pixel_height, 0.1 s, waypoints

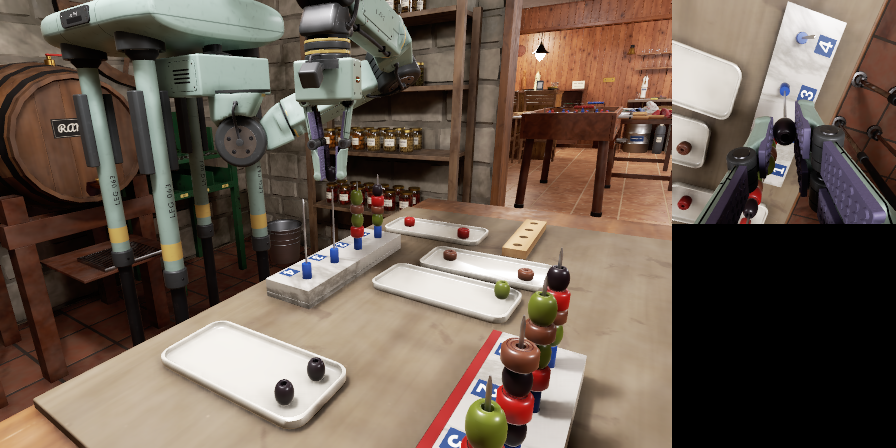R -10 99 618, 0 100 0, -96 0 29, 16. Base. Camera 291, -1 29 96, 100 3 0

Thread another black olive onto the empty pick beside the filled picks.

R331167190500500500498 B499500500
